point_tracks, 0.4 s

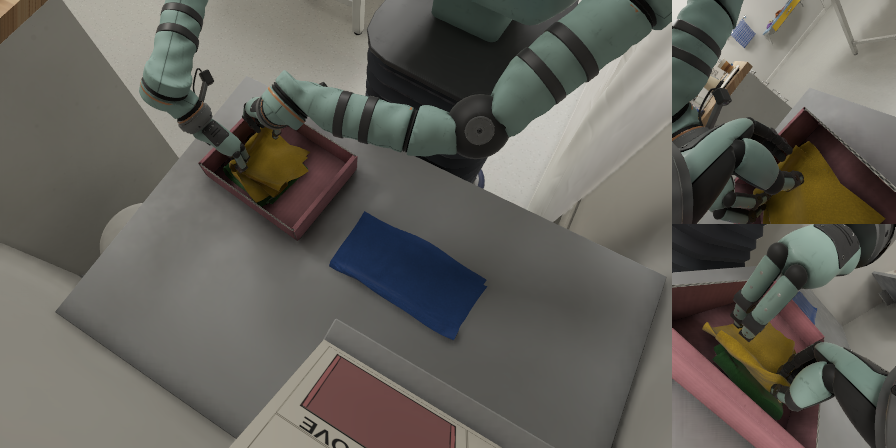R -203 -130 874, 3 37 93, 78 57 -25, 0, tips 14 35 102, 19 47 104, 3 48 104. L -139 -191 861, 2 37 93, 82 53 -23, 25, tips 12 -20 105, 18 -58 105, 3 -58 105. Base. Camera 1598, -3 -36 -93
0: (219.6, 126.2, 0.763)
1: (232.8, 157.4, 0.877)
2: (239.9, 162.6, 0.872)
3: (0.014, 0.035, 0.102)
4: (0.019, 0.047, 0.104)
5: (0.003, 0.048, 0.104)
10: (254.6, 89.6, 0.749)
11: (275.1, 134.1, 0.855)
12: (257.9, 123.5, 0.866)
13: (0.012, -0.020, 0.105)
14: (0.018, -0.058, 0.105)
15: (0.003, -0.058, 0.105)
base: (0.000, 0.000, 0.000)

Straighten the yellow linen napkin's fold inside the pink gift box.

0: (219.7, 126.3, 0.762)
1: (232.9, 157.5, 0.877)
2: (239.9, 162.6, 0.872)
3: (0.015, 0.047, 0.097)
4: (0.017, 0.038, 0.100)
5: (0.004, 0.045, 0.103)
10: (273.9, 92.7, 0.735)
11: (293.9, 137.8, 0.841)
12: (273.6, 126.4, 0.852)
13: (0.012, -0.019, 0.105)
14: (0.018, -0.061, 0.105)
15: (0.003, -0.061, 0.105)
